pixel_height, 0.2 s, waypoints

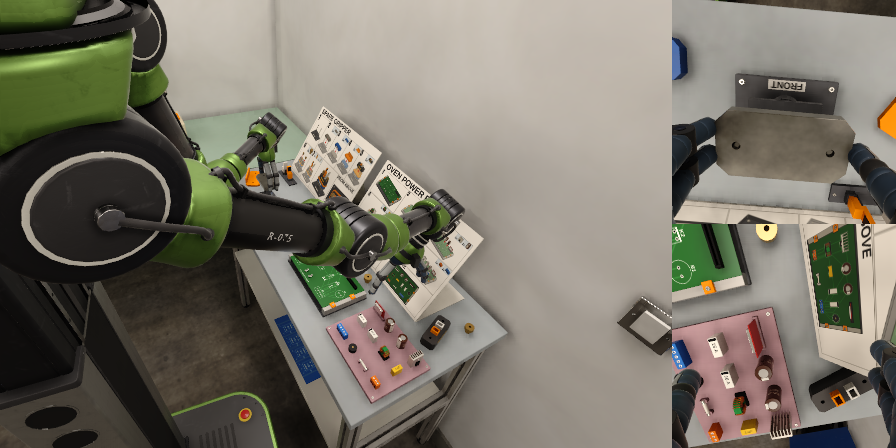R 213 709 619, 0 100 0, 93 0 38, 126, tips 0 -75 146, 12 74 147, -12 74 147. L -200 724 1094, 0 100 -2, -48 1 87, 100, tips 0 58 146, 12 -59 147, -12 -59 147. Base. Camera 847, 4 64 76, 100 -7 0

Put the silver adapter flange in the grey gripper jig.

R397281138500500500500 L267184098500500500485t500493501i500507501m500506501
